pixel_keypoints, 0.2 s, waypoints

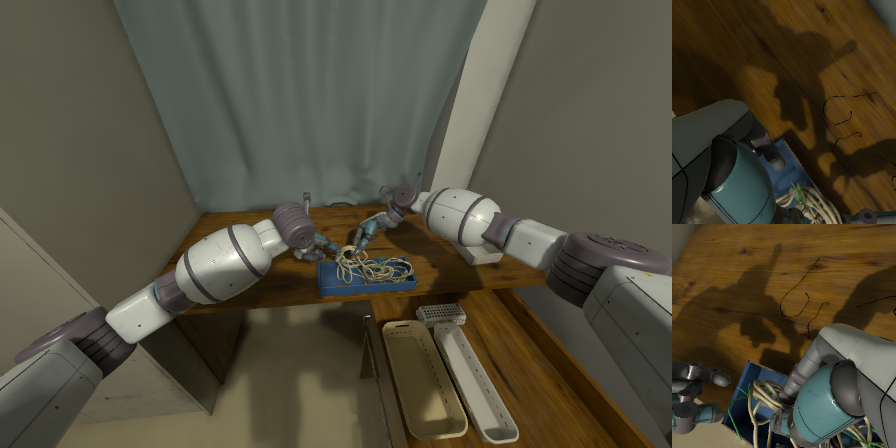R 71 94 786, -52 82 -25, -37 5 93, 0, tips 22 46 154, 27 64 155, 9 56 79. L -25 96 749, 71 32 63, 71 -37 -60, 31, tips 21 -22 153, 22 -94 154, 9 -55 93. Base. Head 0 36. Camera 750, 0 -81 -58

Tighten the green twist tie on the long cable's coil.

R535497500t501516494i502485494m500500500 L466528511498540514489544506t500500500i500501500m500500500 B500500500
